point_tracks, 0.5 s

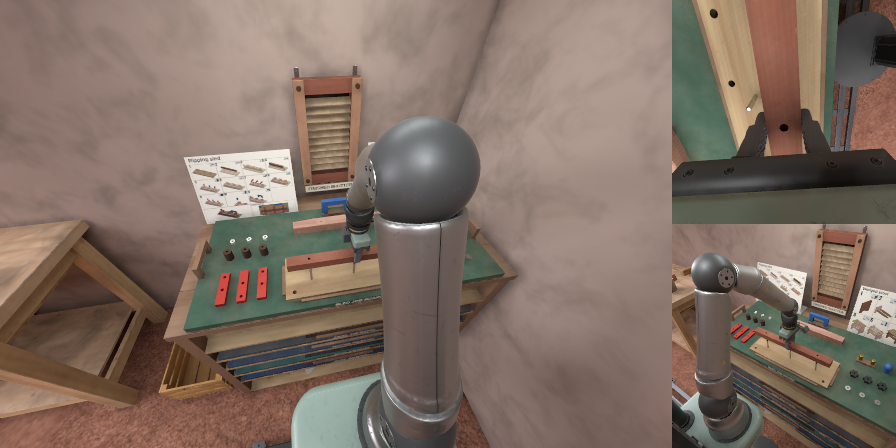R 64 96 728, 0 72 69, 18 68 -71, 36. Base. Camera 718, 0 -72 -69
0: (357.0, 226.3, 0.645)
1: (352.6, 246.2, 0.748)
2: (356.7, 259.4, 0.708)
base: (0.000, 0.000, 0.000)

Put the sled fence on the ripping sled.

0: (356.7, 229.6, 0.655)
1: (352.7, 250.0, 0.754)
2: (356.1, 260.8, 0.721)
